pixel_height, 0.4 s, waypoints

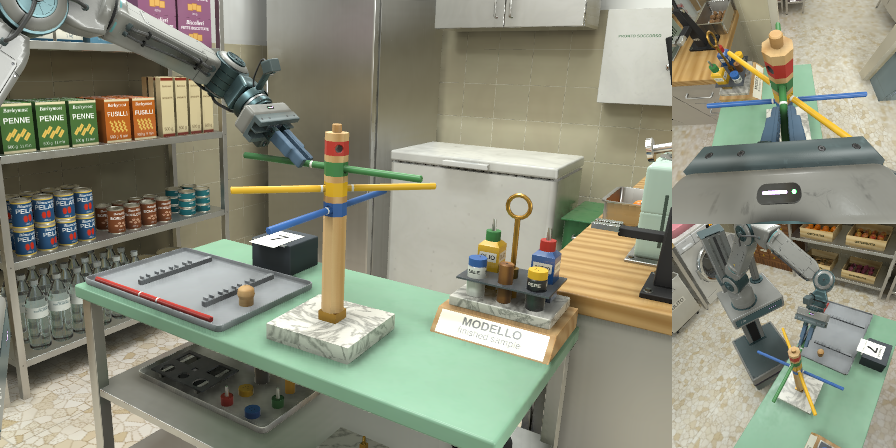R -57 163 1043, 66 61 -43, -54 0 -84, 11. Base. Camera 482, 1 26 97, 100 -2 0

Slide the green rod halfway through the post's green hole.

R309158321500500499497
